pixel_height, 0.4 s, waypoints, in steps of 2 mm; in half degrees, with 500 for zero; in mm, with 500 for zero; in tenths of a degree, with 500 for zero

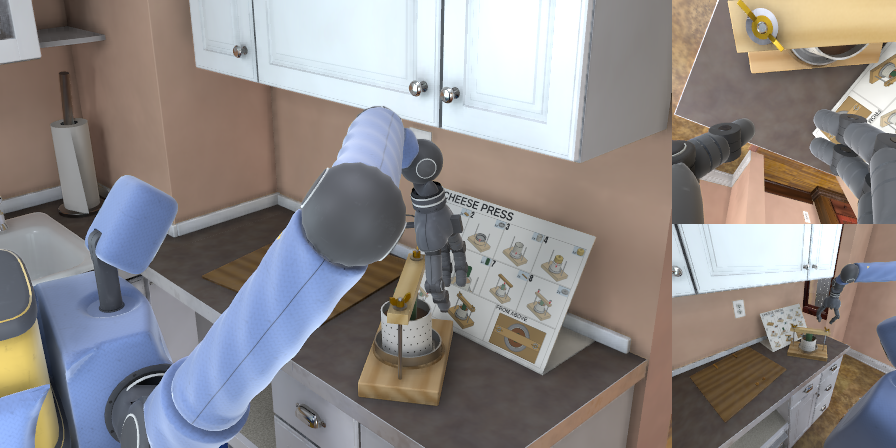R 187 673 1280, 21 97 8, 34 -15 93, 56, tips 0 -40 177, 15 38 178, -15 38 179. Base. Camera 1826, -1 39 92, 100 3 0

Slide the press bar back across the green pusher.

R431279575496446506501t500500500i500500500m500500500 B500500500
